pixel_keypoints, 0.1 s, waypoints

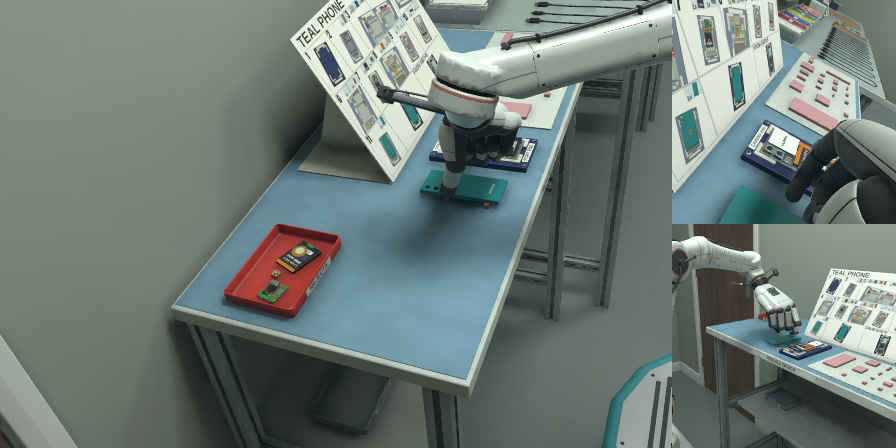R 201 -81 1139, -1 72 69, 42 -63 66, 35, tips 21 28 162, 22 105 163, 9 62 106, -14 57 94, -30 55 85. Base. Camera 710, -15 -77 -63

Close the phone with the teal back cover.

R629340505614445502625414505t500499500i500500500m500500500r500500500l500500500 B500500500
